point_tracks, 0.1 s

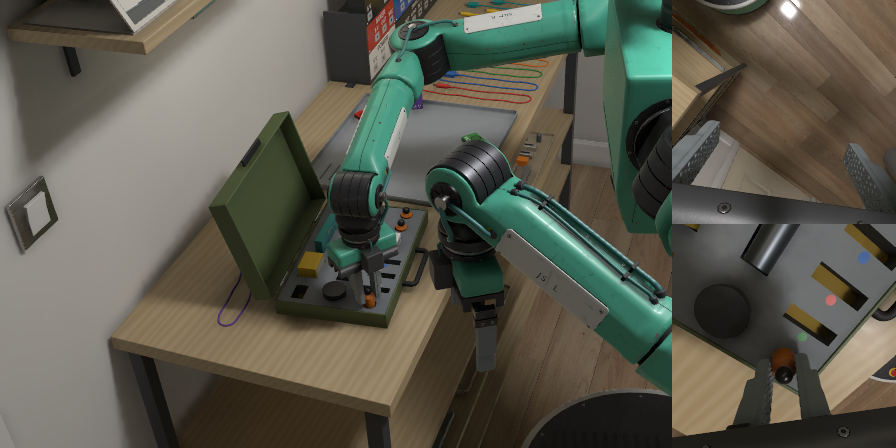R 55 119 1636, 11 80 58, 88 -36 32, 20. L 163 122 1127, 11 80 58, 14 57 -81, 110. Base. Camera 1118, -10 -80 -59
0: (360.0, 236.9, 1.565)
1: (356.7, 296.3, 1.629)
2: (376.9, 287.5, 1.642)
10: (468.9, 245.6, 1.057)
11: (485.9, 362.4, 1.074)
12: (457.7, 290.8, 1.179)
base: (0.000, 0.000, 0.000)

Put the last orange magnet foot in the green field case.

0: (360.6, 241.3, 1.570)
1: (362.4, 298.1, 1.637)
2: (372.4, 293.7, 1.644)
10: (468.8, 245.6, 1.057)
11: (485.7, 362.4, 1.074)
12: (457.5, 290.9, 1.179)
